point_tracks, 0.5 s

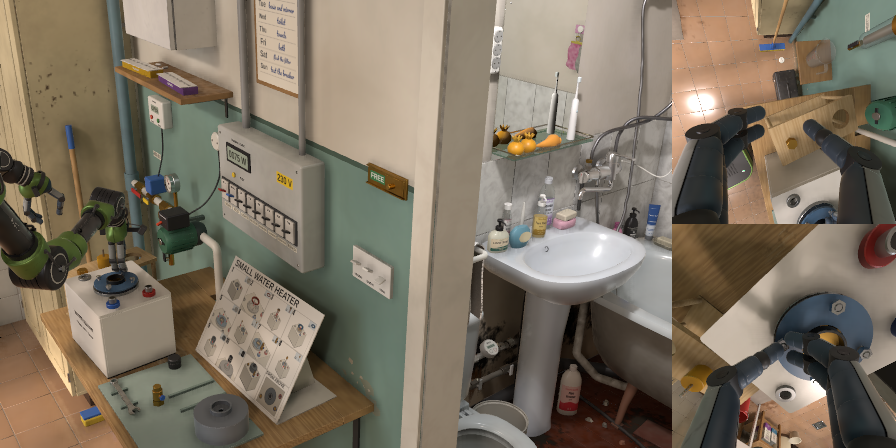R -614 120 2132, 0 92 40, 9 40 -91, 1, tips 0 -9 143, 12 9 146, -12 9 145. L -873 -30 2266, 10 73 68, 91 -34 23, 42, tips 0 30 146, 12 -28 146, -12 -29 147. Base. Camera 1207, 1 -92 -40
0: (115.4, 226.5, 2.084)
1: (120.8, 263.2, 2.142)
2: (119.5, 266.5, 2.122)
3: (0.000, -0.009, 0.143)
4: (0.012, 0.009, 0.146)
5: (-0.012, 0.009, 0.145)
10: (33.0, 183.0, 2.185)
11: (57.9, 209.9, 2.273)
12: (37.6, 216.6, 2.259)
13: (0.000, 0.030, 0.146)
14: (0.012, -0.028, 0.146)
15: (-0.012, -0.029, 0.147)
base: (0.000, 0.000, 0.000)

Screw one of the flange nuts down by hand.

0: (114.5, 226.4, 2.083)
1: (115.4, 263.3, 2.140)
2: (123.3, 266.2, 2.123)
3: (0.000, -0.016, 0.146)
4: (0.012, 0.015, 0.147)
5: (-0.012, 0.014, 0.146)
10: (33.2, 183.0, 2.186)
11: (58.0, 209.9, 2.274)
12: (37.6, 216.7, 2.260)
13: (0.000, 0.030, 0.145)
14: (0.012, -0.029, 0.146)
